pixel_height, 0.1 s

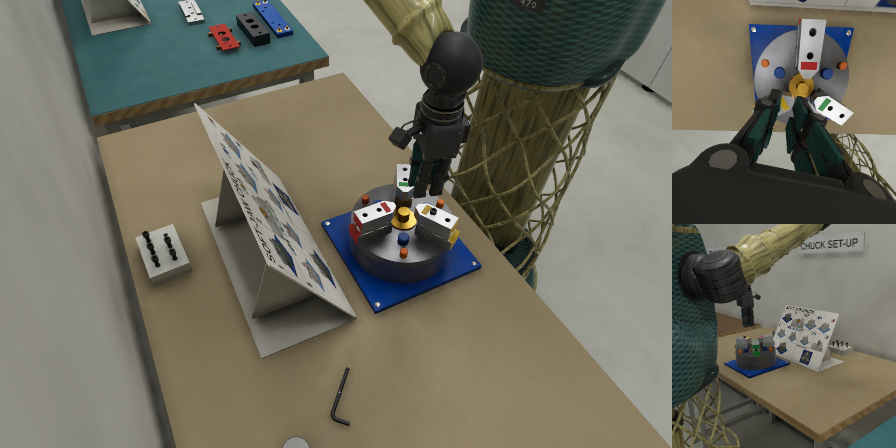R 163 608 616, 0 100 0, -18 0 98, 18. Base. Camera 832, 1 76 65, 100 -1 0

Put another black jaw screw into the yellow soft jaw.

R395166257500484500500 B500500500
